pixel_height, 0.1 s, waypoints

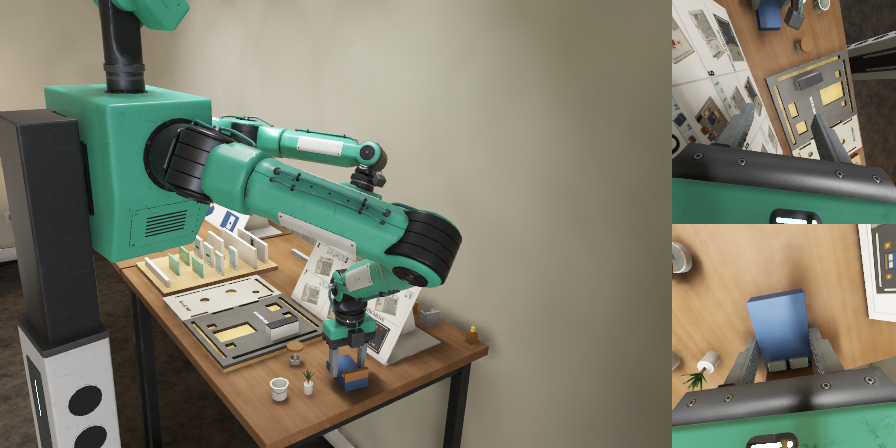R 50 729 1092, 0 100 0, 91 0 42, 57. L 43 495 1335, -28 88 -38, -93 -34 -9, 68. Base. Camera 757, 1 33 94, 100 -3 0

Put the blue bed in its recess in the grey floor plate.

R346367025501500500491 L362215303488470506500 B501500500
